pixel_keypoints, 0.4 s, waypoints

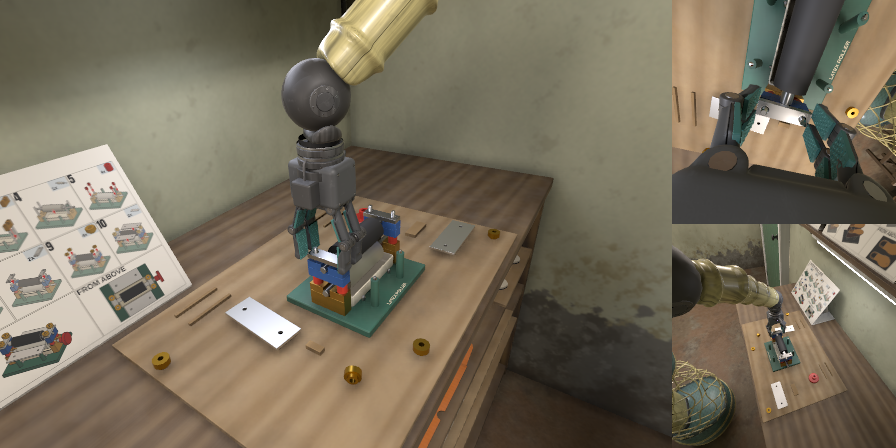R -13 41 606, 5 88 48, 82 24 -52, 67. Base. Camera 464, -5 -87 -48

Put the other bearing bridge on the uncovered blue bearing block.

R486434503472531498512552507 B500500500
